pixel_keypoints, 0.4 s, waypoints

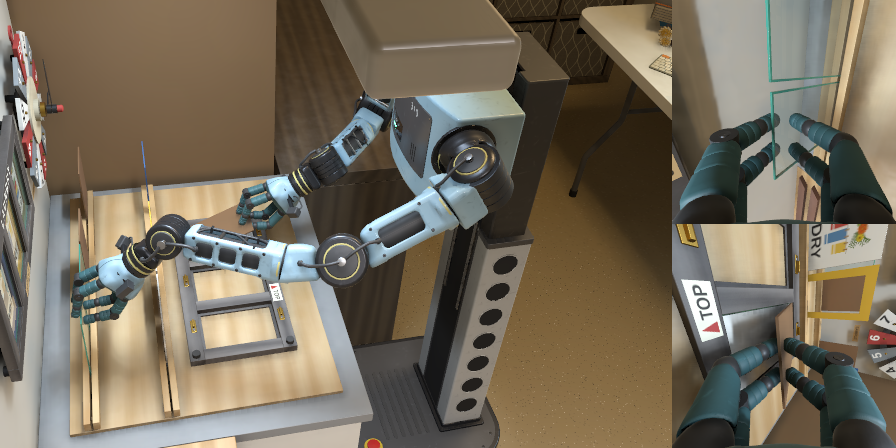R -204 -14 1765, -85 51 14, -47 -61 -64, 0, tips 19 -9 129, 19 6 129, -19 8 129, -19 -7 130. L -459 152 1444, -76 59 27, 60 49 63, 9, tips 19 13 131, 19 -12 131, -19 -12 131, -19 13 131. Base. Camera 1233, 6 -76 -65

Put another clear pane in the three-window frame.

R450448499408495500404487500t500504499i500494497m500494497r500508496 L294567500252626498244619502t500493497i500513494m500514494r500486494 B500500500
